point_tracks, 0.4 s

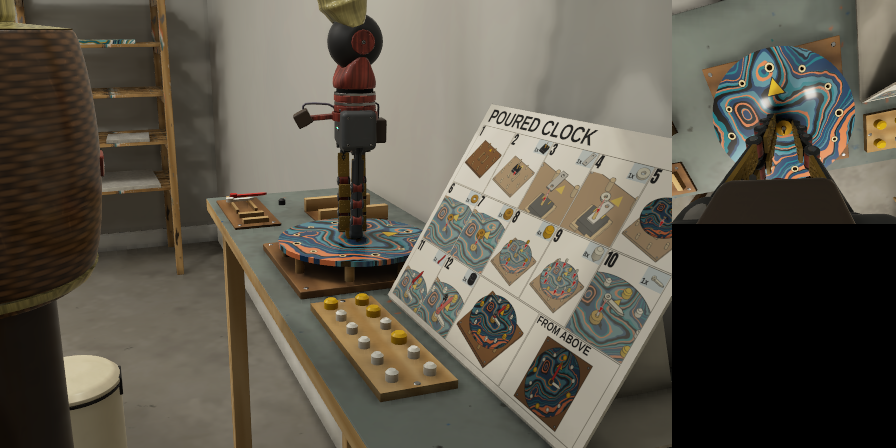R 29 -3 1116, 0 96 27, 14 27 -95, 25. Base. Camera 369, -1 -96 -27
0: (353.6, 145.9, 1.083)
1: (350.9, 217.3, 1.137)
2: (355.6, 224.8, 1.094)
base: (0.000, 0.000, 0.000)

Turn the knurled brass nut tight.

0: (353.3, 145.8, 1.082)
1: (361.2, 218.6, 1.128)
2: (344.3, 223.4, 1.101)
